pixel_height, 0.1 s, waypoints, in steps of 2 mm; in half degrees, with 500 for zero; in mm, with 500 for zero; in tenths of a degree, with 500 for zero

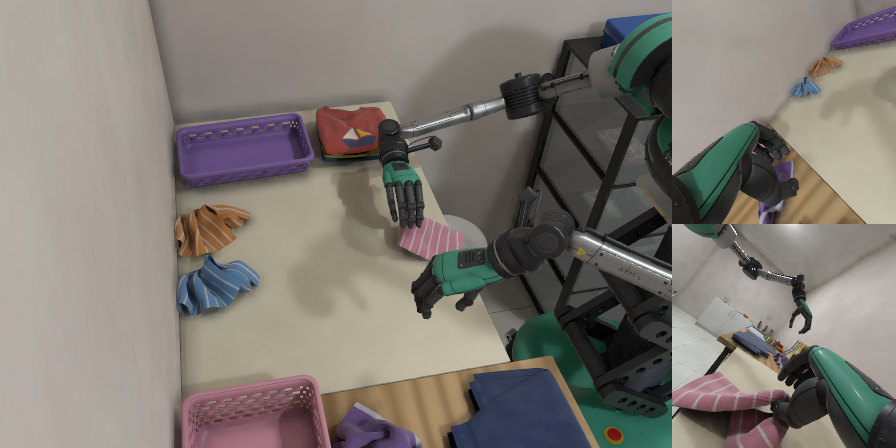R 163 942 984, 10 72 -69, 9 -69 -71, 28, tips 15 26 124, 21 68 125, 4 68 125, -12 69 122, -28 71 109. L 172 796 651, -9 100 2, 98 9 -15, 36, tips 15 -22 124, 21 -72 125, 4 -72 125, -13 -73 122, -28 -75 109. Base. Camera 1772, 0 69 72, 100 0 0

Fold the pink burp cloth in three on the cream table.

R414211423504505500506t500497500i500502500m500502500r500502500l500502500 L444299488500500500499t500500500i500501500m500500500r500499500l500500500 B500500500
